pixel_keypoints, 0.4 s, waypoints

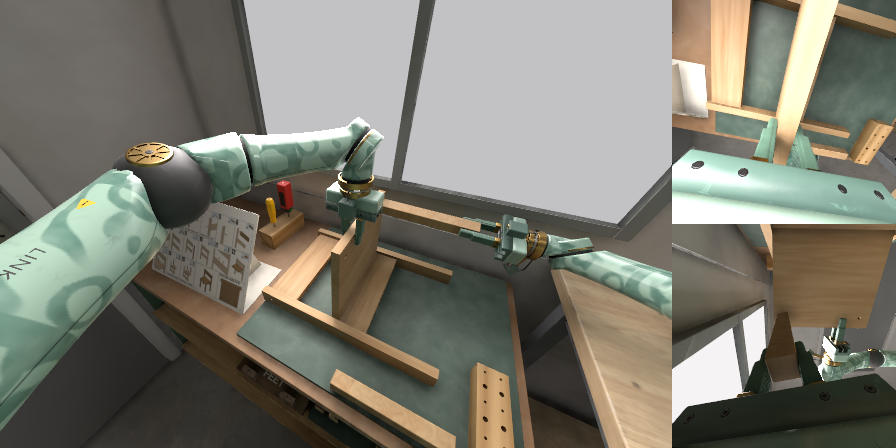R 331 9 571, -89 -28 37, -45 70 -55, 32. L 37 30 521, -1 81 59, 89 28 -37, 20. Base. Head 3 36. Camera 608, 0 -80 -59

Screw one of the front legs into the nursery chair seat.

R684526504626506511629504493 L518448502519520506511516492 B500500500
